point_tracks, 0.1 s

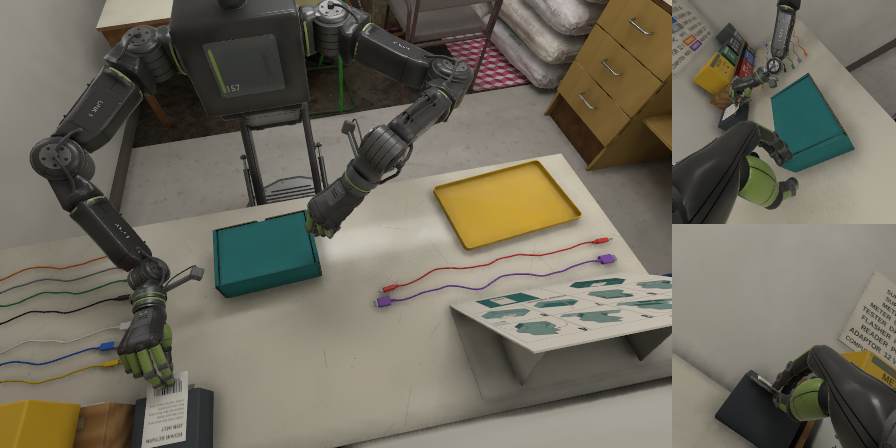R -319 291 630, 30 95 2, 14 -2 -99, 0, tips 15 41 124, 24 54 126, 7 54 125, -10 40 65, -22 39 58. L -14 1 723, 4 52 85, 92 -36 17, 23, tips 15 -28 124, 23 -66 126, 6 -66 125, -10 -41 66, -21 -39 60. Base. Camera 755, -5 -52 -85
0: (146.0, 317.2, 0.627)
1: (167.7, 375.2, 0.640)
2: (163.9, 379.8, 0.620)
3: (0.015, 0.041, 0.124)
4: (0.024, 0.054, 0.126)
5: (0.007, 0.054, 0.125)
6: (-0.010, 0.040, 0.065)
7: (-0.022, 0.039, 0.058)
10: (324.5, 189.9, 0.620)
11: (337.6, 219.9, 0.726)
12: (319.2, 227.1, 0.719)
13: (0.015, -0.028, 0.124)
14: (0.023, -0.066, 0.126)
15: (0.006, -0.066, 0.125)
16: (-0.010, -0.041, 0.066)
17: (-0.021, -0.039, 0.060)
base: (0.000, 0.000, 0.000)

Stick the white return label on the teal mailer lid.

0: (146.7, 317.6, 0.629)
1: (168.5, 375.3, 0.642)
2: (164.8, 379.9, 0.622)
3: (0.017, 0.062, 0.114)
4: (0.021, 0.043, 0.121)
5: (0.006, 0.041, 0.119)
6: (-0.010, 0.040, 0.062)
7: (-0.020, 0.039, 0.056)
10: (324.5, 190.0, 0.620)
11: (337.5, 220.0, 0.726)
12: (319.2, 227.1, 0.719)
13: (0.015, -0.028, 0.125)
15: (0.006, -0.065, 0.125)
17: (-0.021, -0.039, 0.059)
